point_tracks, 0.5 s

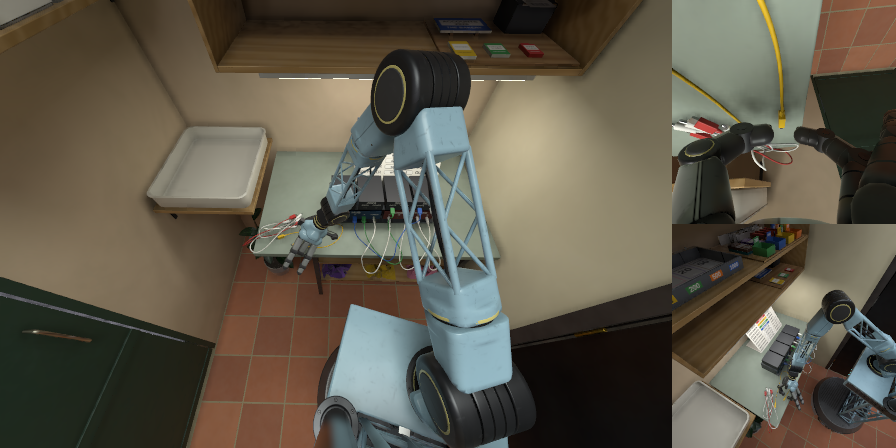R -156 79 983, -55 47 69, -12 77 -62, 24, tips 0 -25 158, 30 125 157, 0 22 160, -30 124 157. Base. Camera 899, 0 -55 -83
0: (311.4, 229.1, 0.900)
1: (298.7, 237.8, 0.997)
2: (296.4, 246.5, 0.970)
3: (0.000, -0.025, 0.158)
4: (0.030, 0.125, 0.157)
5: (0.000, 0.022, 0.160)
6: (-0.030, 0.124, 0.157)
base: (0.000, 0.000, 0.000)

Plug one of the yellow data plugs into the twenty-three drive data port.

0: (310.9, 231.3, 0.910)
1: (298.5, 239.4, 1.007)
2: (296.0, 248.1, 0.980)
4: (0.030, 0.124, 0.157)
6: (-0.030, 0.125, 0.157)
